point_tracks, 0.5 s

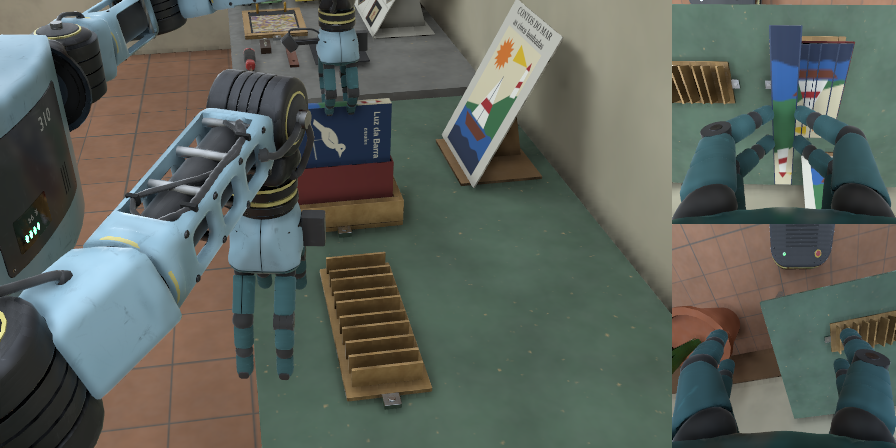R -61 93 743, 1 84 55, 6 -55 84, 112, tips 19 -66 131, 19 66 131, -19 66 131, -19 -66 131. L 4 -206 1281, 2 85 53, -14 -52 84, 17, tips 19 17 129, 19 -17 130, -19 -17 130, -19 16 130. Base. Camera 764, -2 -84 -55
0: (265.2, 214.2, 0.677)
1: (263.7, 363.3, 0.688)
2: (281.1, 276.4, 0.798)
3: (0.019, -0.066, 0.131)
4: (0.019, 0.066, 0.131)
5: (-0.019, 0.066, 0.131)
6: (-0.019, -0.066, 0.131)
10: (336.2, 33.6, 1.217)
11: (336.0, 98.4, 1.296)
12: (339.2, 106.9, 1.265)
13: (0.019, 0.017, 0.129)
14: (0.019, -0.017, 0.130)
15: (-0.019, -0.017, 0.130)
16: (-0.019, 0.016, 0.130)
base: (0.000, 0.000, 0.000)

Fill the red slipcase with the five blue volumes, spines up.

10: (336.2, 38.1, 1.220)
11: (336.7, 104.1, 1.293)
12: (338.6, 109.2, 1.275)
13: (0.019, -0.007, 0.117)
14: (0.019, 0.022, 0.104)
15: (-0.019, 0.023, 0.104)
16: (-0.019, -0.022, 0.103)
